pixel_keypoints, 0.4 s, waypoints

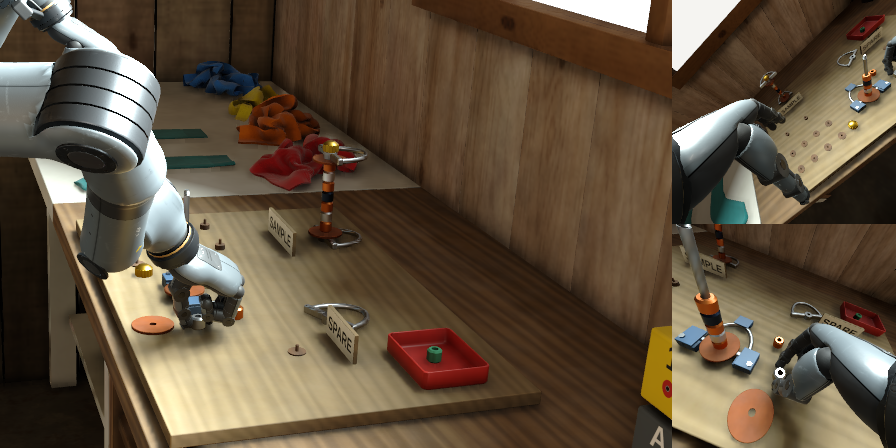R -177 124 1471, -24 79 57, 94 4 35, 6, tips 17 29 123, 25 59 125, 6 44 74, -13 40 66. L -365 -177 1687, -7 95 31, -97 0 -24, 96, tips 17 13 122, 29 -106 123, 6 -107 125, -18 -107 121. Base. Camera 630, 7 -95 -32

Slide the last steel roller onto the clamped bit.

R381532500357637500373637499t501511497i499491497m500500495r500500495 L259205500 B500500500
